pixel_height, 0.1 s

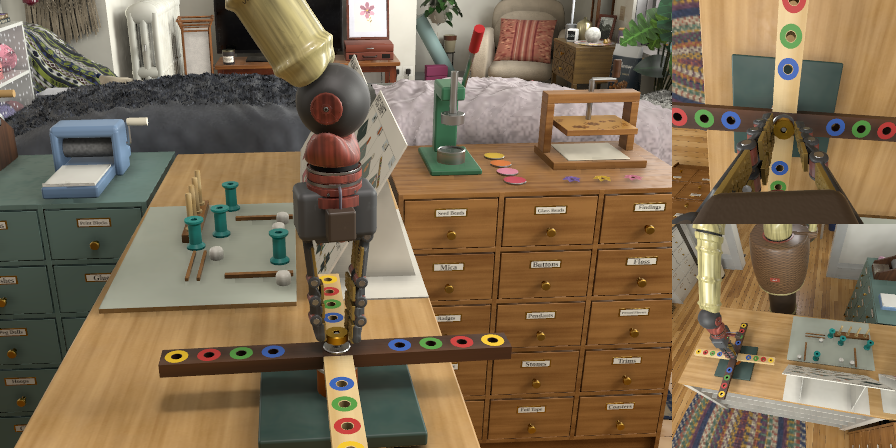R -6 453 821, 0 100 0, -98 0 -19, 27. Base. Camera 574, 0 37 93, 100 1 0

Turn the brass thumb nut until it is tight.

R335321121499558500488 B500500500
